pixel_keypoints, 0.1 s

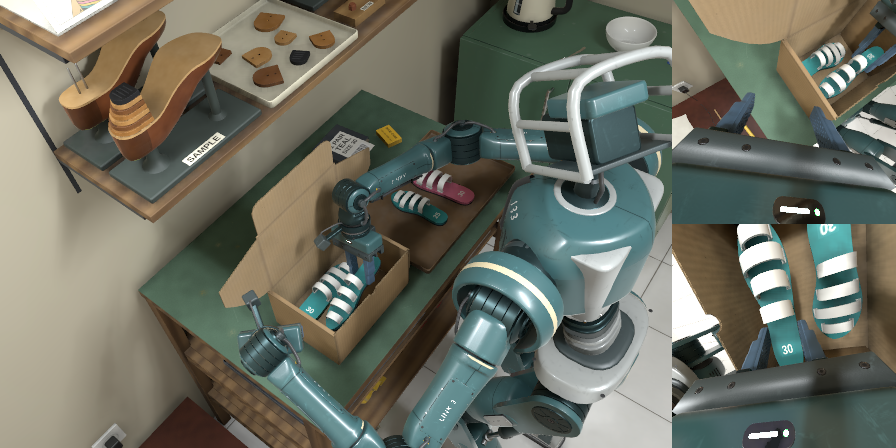R 58 112 1402, 13 81 57, -70 -32 63, 39. L -116 213 1216, 0 3 100, 99 -15 0, 78. Base. Camera 1250, -9 -63 -77

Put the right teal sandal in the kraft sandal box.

R520524518534592519517579516 L433677500 B500500500
